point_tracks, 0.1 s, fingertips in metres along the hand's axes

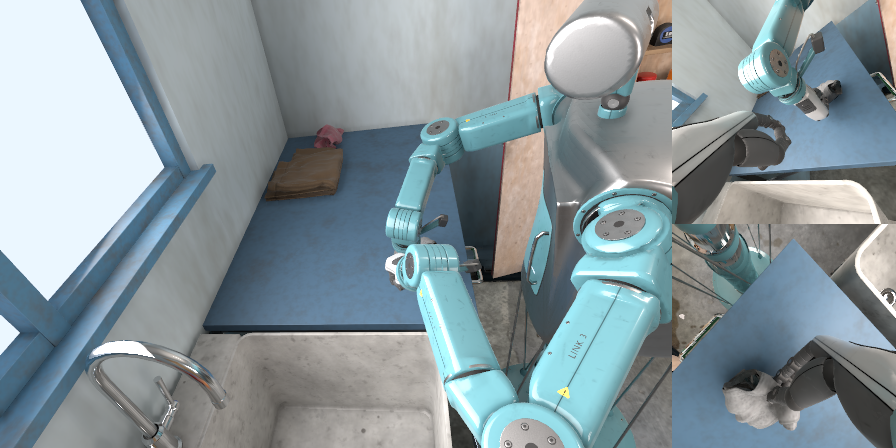R 209 86 1048, 20 -10 97, 7 99 9, 2, tips 16 31 126, 22 49 125, 5 49 124. L 143 145 818, 14 74 66, 42 55 -72, 0, tips 33 -78 95, 29 -110 121, 5 -40 64. Base. Camera 1634, -17 -78 -61
0: (413.4, 264.6, 0.931)
1: (413.7, 251.2, 1.047)
2: (414.2, 259.6, 1.049)
3 thumb: (0.016, 0.031, 0.126)
4 index: (0.022, 0.049, 0.125)
5 middle: (0.005, 0.049, 0.124)
10: (402.5, 252.9, 0.739)
11: (406.9, 296.4, 0.811)
12: (401.6, 289.8, 0.825)
13 thumb: (0.033, -0.078, 0.095)
14 index: (0.029, -0.110, 0.121)
15 middle: (0.005, -0.040, 0.064)
base: (0.000, 0.000, 0.000)

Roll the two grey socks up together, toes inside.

0: (413.3, 268.2, 0.930)
1: (413.6, 254.4, 1.046)
2: (414.0, 261.9, 1.048)
3 thumb: (0.021, 0.077, 0.103)
4 index: (0.017, 0.023, 0.110)
5 middle: (0.005, 0.037, 0.117)
10: (402.5, 252.9, 0.739)
11: (406.9, 296.4, 0.811)
12: (401.5, 289.8, 0.825)
13 thumb: (0.033, -0.079, 0.095)
14 index: (0.029, -0.109, 0.121)
15 middle: (0.005, -0.039, 0.065)
